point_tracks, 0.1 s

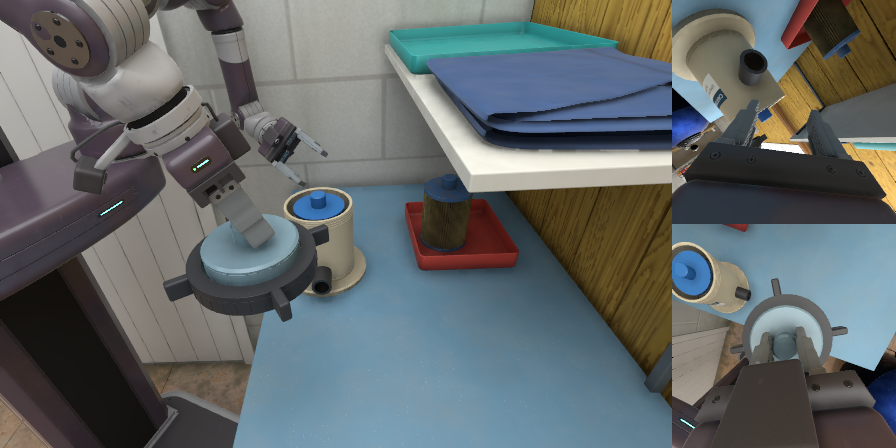R -94 -1 414, 39 66 64, 48 46 -75, 35. L -56 -124 788, 69 61 -39, 60 -78 -16, 68. Base. Camera 1333, -6 -83 -55
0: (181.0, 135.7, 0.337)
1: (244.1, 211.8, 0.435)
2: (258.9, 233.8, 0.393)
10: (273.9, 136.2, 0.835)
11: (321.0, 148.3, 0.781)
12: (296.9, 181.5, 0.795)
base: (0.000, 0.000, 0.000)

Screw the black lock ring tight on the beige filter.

0: (212.9, 122.4, 0.383)
1: (261.0, 194.4, 0.480)
2: (277.1, 207.6, 0.449)
10: (274.4, 155.3, 0.876)
11: (315.1, 160.8, 0.802)
12: (300.8, 196.1, 0.833)
